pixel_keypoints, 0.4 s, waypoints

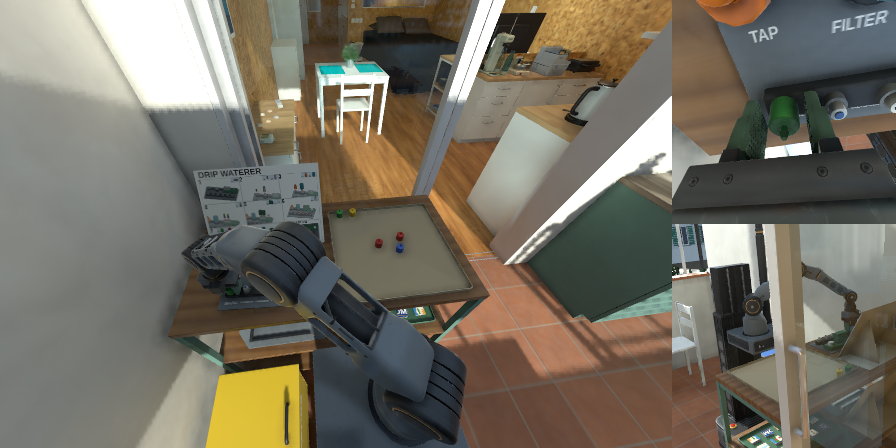R -331 199 698, 0 67 74, 100 -5 5, 40. Base. Head -7 47. Camera 693, 0 -68 -73

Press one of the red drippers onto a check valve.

R377546450 B500500500
